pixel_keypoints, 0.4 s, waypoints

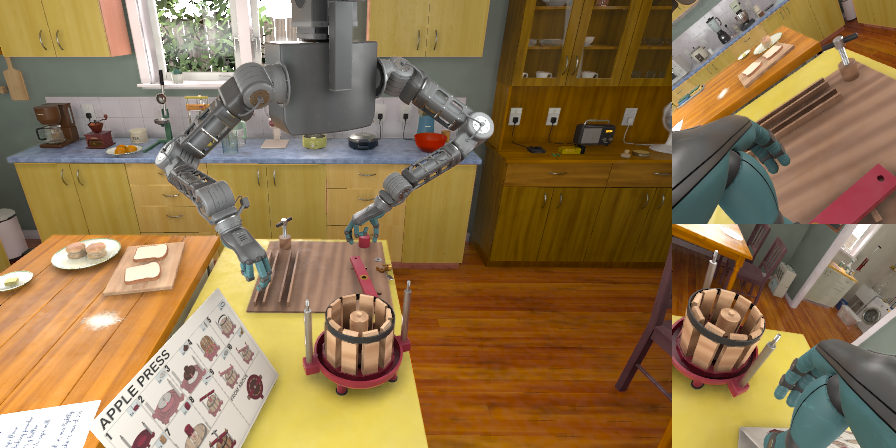R -199 139 1022, 1 90 44, 74 28 -61, 36, tips 15 21 124, 24 72 126, 6 73 125, -10 40 66. L 92 52 1418, 0 90 44, 100 -2 4, 64, tips 15 -7 124, 24 -86 126, 6 -86 125, -10 -40 66. Base. Camera 1692, 0 -90 -44

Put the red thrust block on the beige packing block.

R414518500411575502427589498t500499500i500499500m500500500r500500500 L528465594539511583515507600t500500500i500500500m500500500r499499500 B500500500
